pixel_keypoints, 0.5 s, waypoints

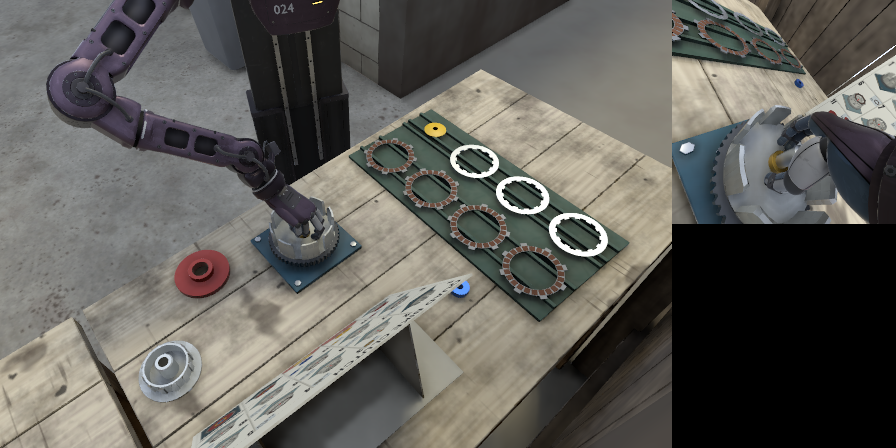R -65 8 942, 5 61 79, 89 32 -31, 38, tips 13 14 104, 20 64 105, 5 65 105, -8 34 56, -18 33 50. Base. Camera 792, -5 -62 -78

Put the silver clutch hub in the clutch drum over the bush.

R447352329443420355472443340t500495500i500505500m500505500r500500500l500500500 B500500500
